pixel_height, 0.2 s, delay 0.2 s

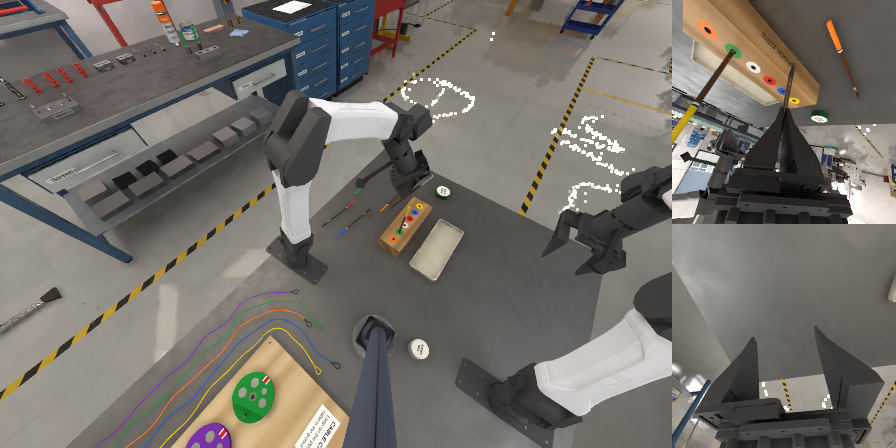R 560 517 220, -5 100 0, -80 -4 60, 75. L 204 522 440, 54 82 -19, 9 17 98, 5. Camera 632, 0 84 54, 100 0 0

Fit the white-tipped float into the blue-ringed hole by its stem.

R562262115 L413193127505520474495
